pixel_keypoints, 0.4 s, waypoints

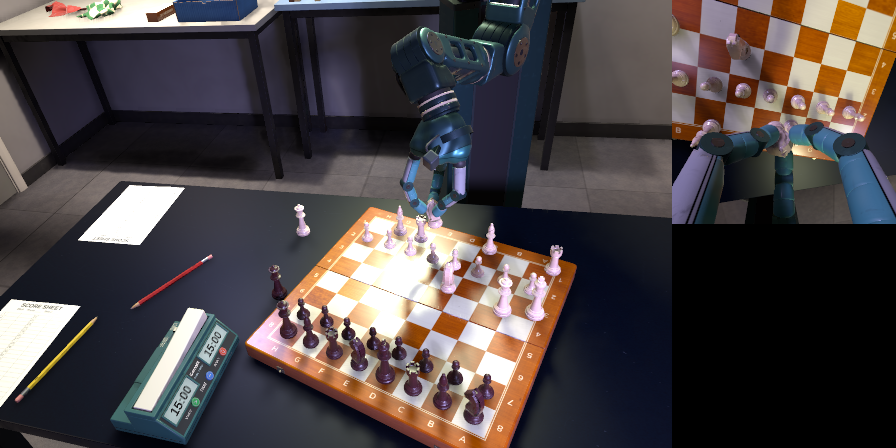R 159 -32 864, -5 85 53, -65 -43 63, 13, tips 0 -14 152, 13 7 152, -14 8 152. Camera 631, -10 -79 -60

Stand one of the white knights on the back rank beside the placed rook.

R611384512608484520599477510t500502500i498499499m503498499
